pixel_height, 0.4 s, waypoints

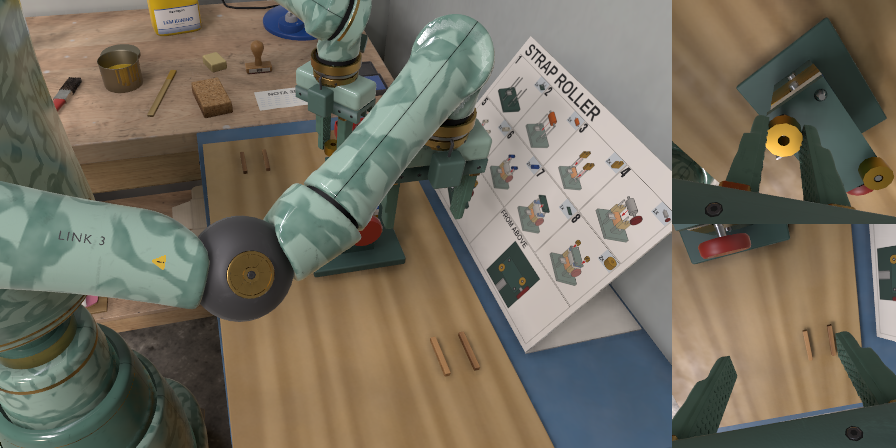R 124 476 507, 0 100 0, 98 0 22, 80. L 12 522 704, 0 100 0, 80 0 -60, 25. Base. Camera 686, 2 70 71, 100 -3 0

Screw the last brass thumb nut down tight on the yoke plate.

R422211210 L332151149500500500491 B500500500
